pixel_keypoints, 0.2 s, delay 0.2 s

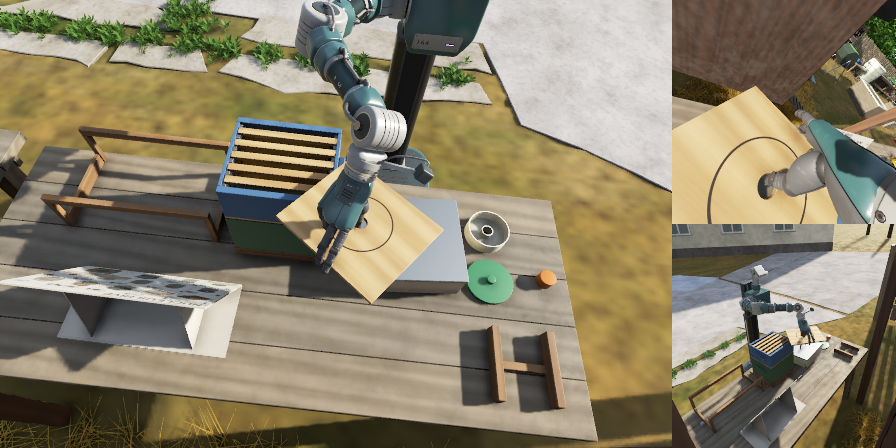R 22 18 805, -2 46 89, -54 74 -40, 96, tips 23 22 127, 27 144 96, 1 126 121, -10 40 66, -22 39 59. Base. Camera 1052, 5 -49 -87

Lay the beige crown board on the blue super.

R482417536491437531474498535t498523495i500501499m503478507r500500500l500500501 B500500500
